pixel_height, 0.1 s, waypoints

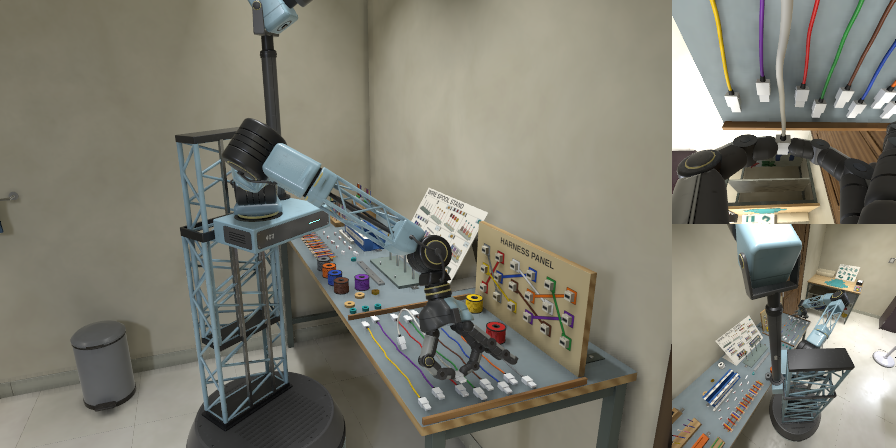R 249 649 948, 18 90 -40, 95 -6 30, 11, tips 0 -19 156, 30 126 155, 0 15 160, -30 122 159. Base. Camera 719, -1 29 96, 100 4 0

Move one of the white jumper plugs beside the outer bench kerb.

R465317218500500500489t500510495i500499500m500481489r500504496
